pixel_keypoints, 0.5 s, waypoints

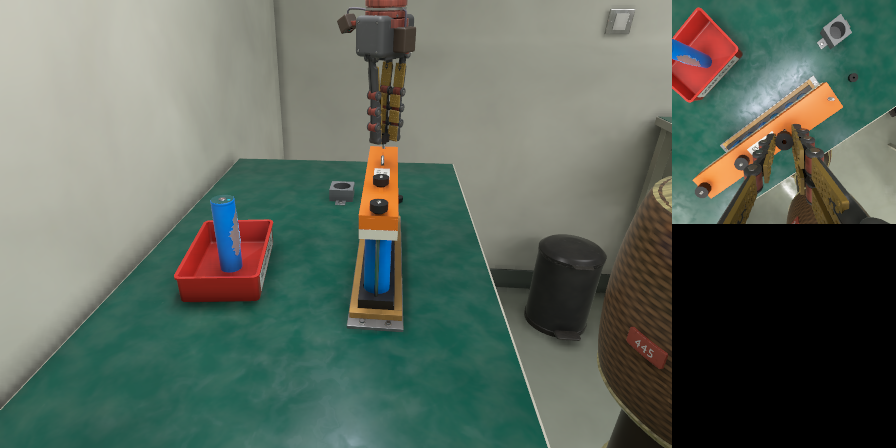R 79 -161 774, 1 89 45, 65 -35 67, 23. Base. Camera 444, -1 -89 -45

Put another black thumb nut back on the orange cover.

R547263508540375511551368504 B500499500
